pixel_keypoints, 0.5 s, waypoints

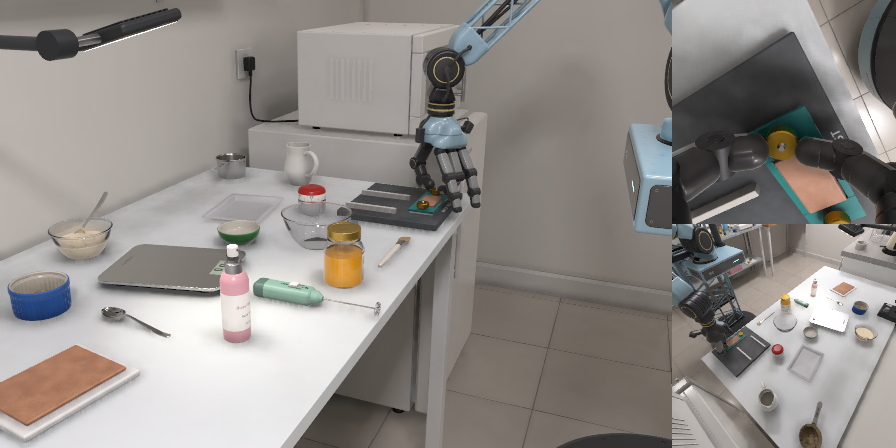R 229 -76 1545, 0 94 34, 56 29 -78, 19, tips 0 -24 157, 30 95 176, 0 18 159, -30 100 175. Camera 492, 0 -94 -34

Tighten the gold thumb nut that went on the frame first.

R601374501593447502606454499t500499500i500500500m500501500r500500500
